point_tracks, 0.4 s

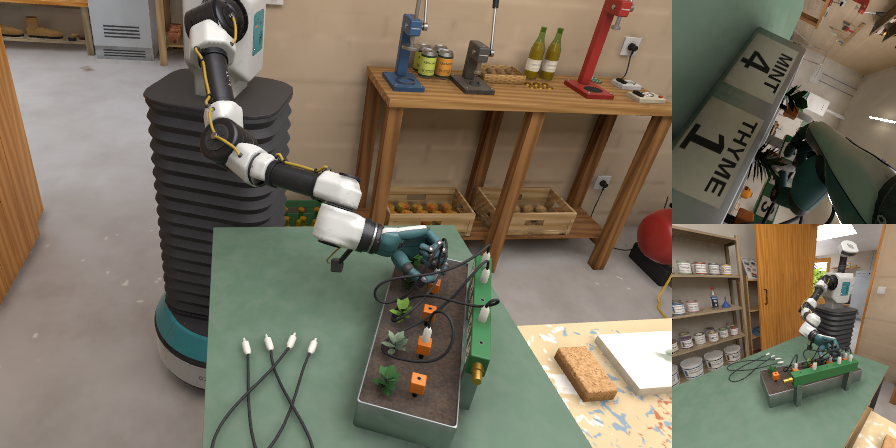R 196 102 986, 67 64 -38, 70 -36 62, 11, tips 17 29 106, 17 65 108, 7 43 74, -10 40 65, -21 39 59. Base. Camera 701, 9 -84 -54
0: (394.7, 235.7, 1.032)
1: (435.6, 281.2, 0.977)
2: (445.1, 274.3, 0.996)
3: (0.017, 0.029, 0.106)
4: (0.017, 0.065, 0.108)
5: (0.007, 0.043, 0.074)
6: (-0.010, 0.040, 0.065)
7: (-0.021, 0.039, 0.059)
base: (0.000, 0.000, 0.000)

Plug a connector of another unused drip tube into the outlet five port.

0: (388.1, 230.5, 1.039)
1: (428.3, 275.3, 0.984)
2: (437.8, 268.6, 1.003)
4: (0.018, 0.065, 0.108)
6: (-0.010, 0.040, 0.066)
